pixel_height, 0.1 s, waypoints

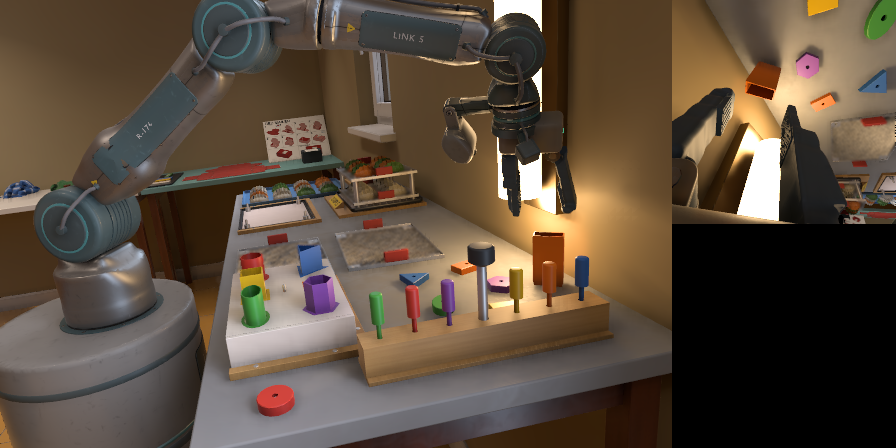R 272 201 734, 14 94 31, -89 -1 45, 59. Base. Camera 336, -3 26 96, 99 11 0

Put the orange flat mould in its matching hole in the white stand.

R526207128501502499500 B500500500
